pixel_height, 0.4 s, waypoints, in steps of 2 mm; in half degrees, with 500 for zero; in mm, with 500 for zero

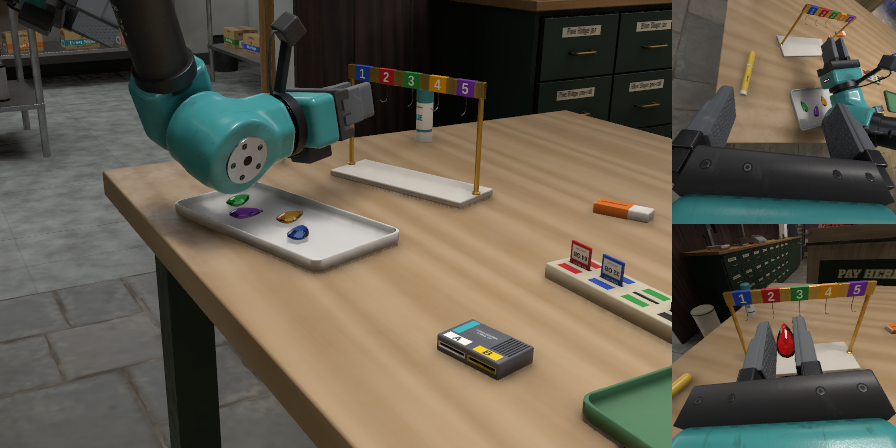R 19 189 934, 70 -9 70, 69 -12 -71, 21. L -266 105 999, 87 47 16, 34 -32 -89, 94. Camera 1103, 0 34 94, 100 0 0

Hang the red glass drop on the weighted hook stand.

R357097456500501500480 L111019499
